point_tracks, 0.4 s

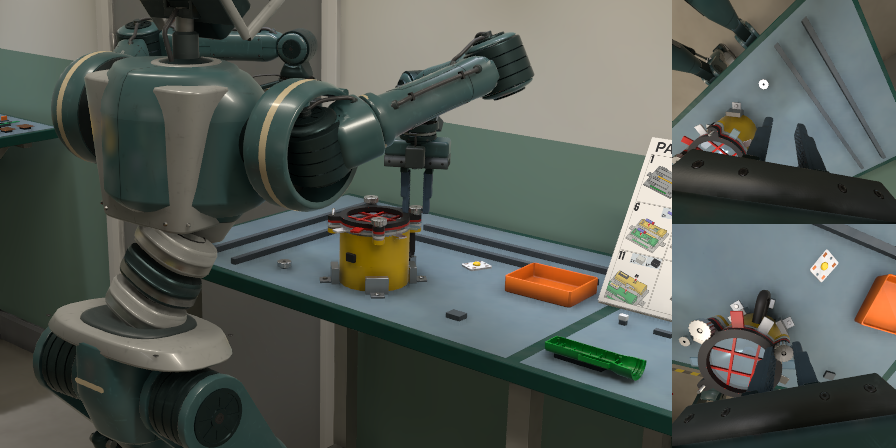R 141 -32 1976, -1 96 28, 98 6 -19, 24. L -71 -120 2078, -1 96 28, 5 -28 96, 31. Base. Camera 659, 1 -96 -28
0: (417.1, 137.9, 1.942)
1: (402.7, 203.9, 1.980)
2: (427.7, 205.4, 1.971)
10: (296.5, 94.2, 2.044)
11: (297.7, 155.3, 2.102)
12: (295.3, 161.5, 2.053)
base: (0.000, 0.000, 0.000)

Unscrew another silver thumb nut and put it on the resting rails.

0: (417.0, 138.0, 1.941)
1: (411.4, 205.7, 1.969)
2: (419.2, 203.6, 1.982)
10: (306.1, 89.1, 2.087)
11: (307.0, 149.1, 2.145)
12: (304.2, 155.1, 2.096)
